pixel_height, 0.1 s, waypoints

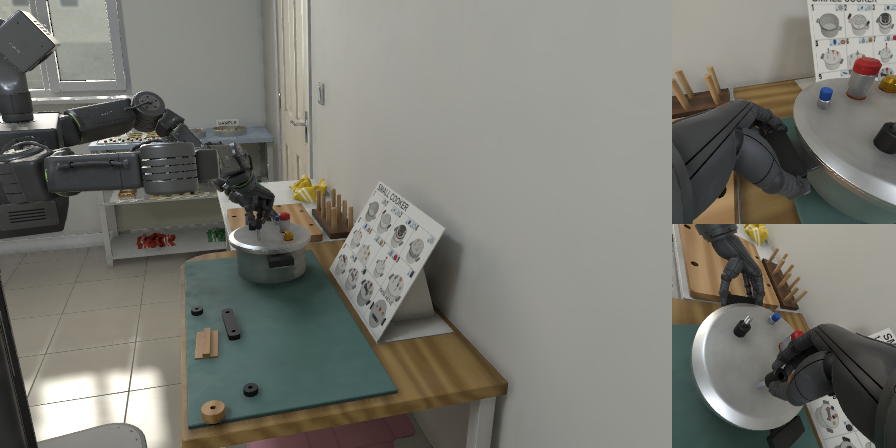R -201 450 1317, 0 100 1, 57 0 82, 12, tips 12 27 104, 20 50 105, 5 52 105, -8 36 47, -18 35 42. L -214 532 1492, 18 77 -62, -96 0 -27, 61, tips 13 -3 104, 17 -76 106, 3 -76 106, -11 -76 102, -23 -77 91. Base. Camera 624, 0 33 94, 100 0 0

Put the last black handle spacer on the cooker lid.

R257223164499500499488t501512496i499493498m501494498r500500500l501499501 L262226091500500500485t501495501i499503500m500502499r501500500l500500500 B500500500
